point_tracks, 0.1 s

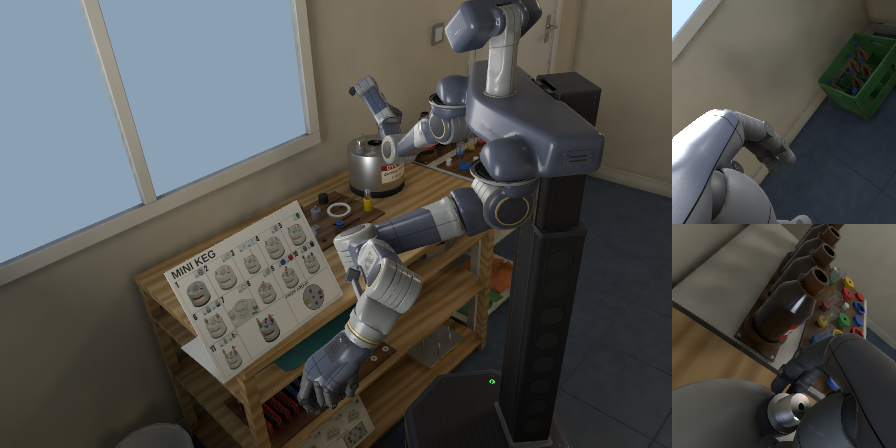R 196 -345 2039, 8 85 52, 74 -40 54, 37, tips 13 20 124, 24 72 126, 6 72 126, -10 42 56, -22 42 51. L -5 291 909, 9 85 52, 93 -26 27, 45, tips 15 -17 124, 24 -76 126, 7 -77 125, -10 -40 66, -21 -39 60. Base. Camera 979, -8 -85 -52
0: (385.8, 101.0, 1.977)
1: (381.6, 134.0, 2.024)
2: (391.9, 129.4, 2.054)
3: (0.013, 0.020, 0.124)
4: (0.024, 0.072, 0.126)
5: (0.006, 0.072, 0.126)
6: (-0.010, 0.042, 0.056)
7: (-0.022, 0.042, 0.051)
10: (325.1, 343.8, 0.846)
11: (349.5, 389.4, 0.918)
12: (313.9, 402.7, 0.900)
13: (0.015, -0.017, 0.124)
14: (0.024, -0.076, 0.126)
15: (0.007, -0.077, 0.125)
16: (-0.010, -0.040, 0.066)
17: (-0.021, -0.039, 0.060)
base: (0.000, 0.000, 0.000)

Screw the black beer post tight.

0: (386.2, 100.9, 1.977)
1: (384.8, 134.8, 2.015)
2: (389.5, 128.6, 2.063)
3: (0.014, 0.019, 0.124)
4: (0.024, 0.075, 0.126)
5: (0.006, 0.075, 0.125)
6: (-0.010, 0.041, 0.060)
7: (-0.022, 0.041, 0.055)
10: (325.4, 343.8, 0.846)
11: (349.8, 389.4, 0.917)
12: (314.3, 402.7, 0.900)
16: (-0.010, -0.041, 0.065)
17: (-0.021, -0.040, 0.060)
